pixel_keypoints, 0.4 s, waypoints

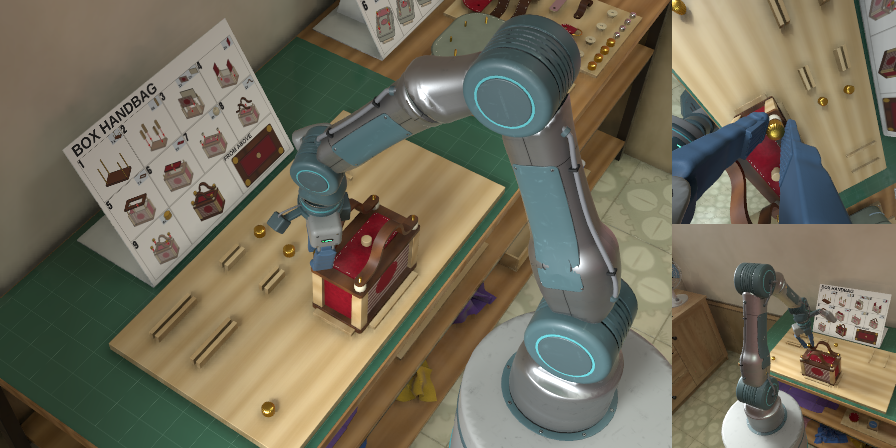R -28 39 1590, -3 52 85, -19 -84 50, 20. Camera 1404, 0 -65 -76

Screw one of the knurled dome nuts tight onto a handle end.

R481476500483541503484525497
